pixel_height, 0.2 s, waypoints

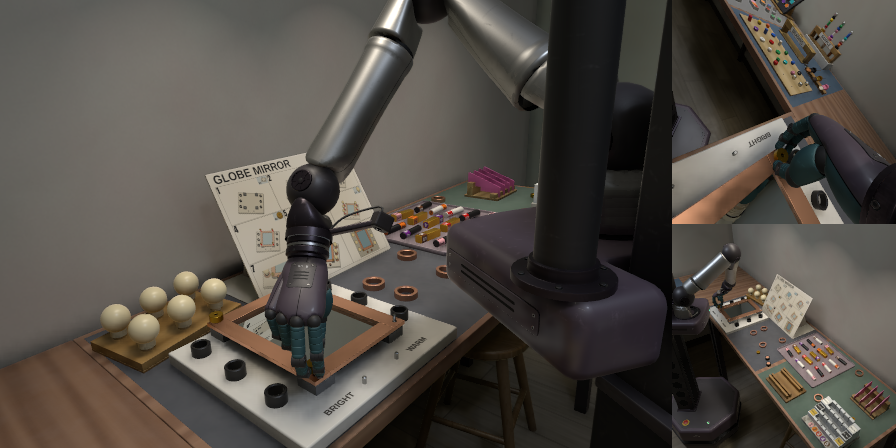R -48 369 553, 0 100 0, -19 0 -98, 15, tips 15 33 124, 24 62 125, 6 63 126, -10 43 55, -22 42 51. Base. Camera 436, -2 31 95, 100 6 0

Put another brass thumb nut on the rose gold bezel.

R315359068500500500487t500499500i500499500m500499500r500499501l500500500 B500500500
